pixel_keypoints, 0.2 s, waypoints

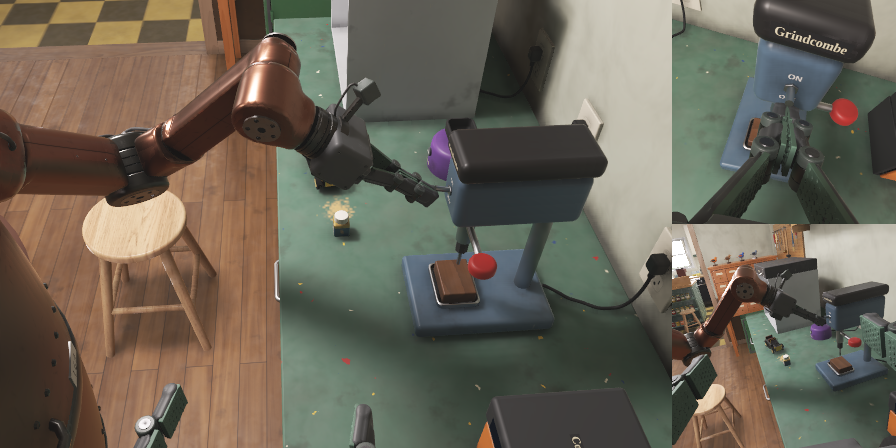R -52 138 475, 18 -65 73, 98 5 -20, 138. L 125 -45 881, 79 38 48, 8 72 -69, 0. Camera 853, 1 -70 -72

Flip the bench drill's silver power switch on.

R384919501 L523397498589457498586444498
